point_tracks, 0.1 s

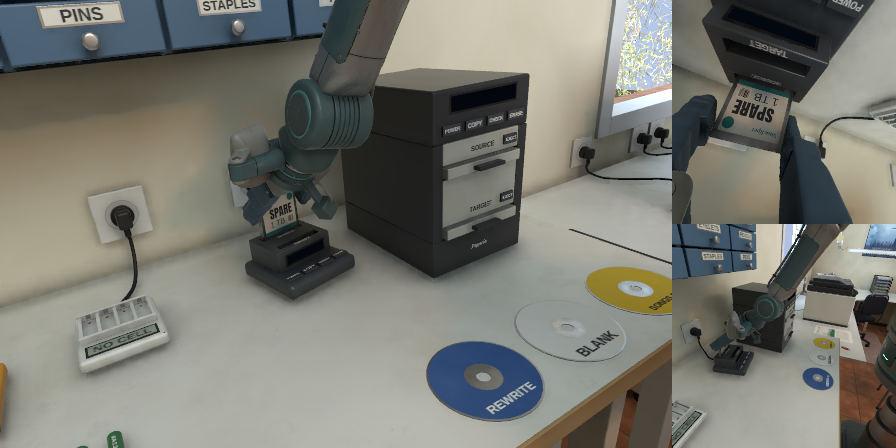R -123 -18 706, -46 41 79, -73 33 -60, 76. Camera 359, -9 -91 -40
0: (283.6, 171.9, 0.612)
1: (279.1, 201.4, 0.735)
2: (226.4, 221.6, 0.677)

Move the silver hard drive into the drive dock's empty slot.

0: (281.8, 155.3, 0.603)
1: (270.7, 190.3, 0.718)
2: (231.8, 204.3, 0.676)
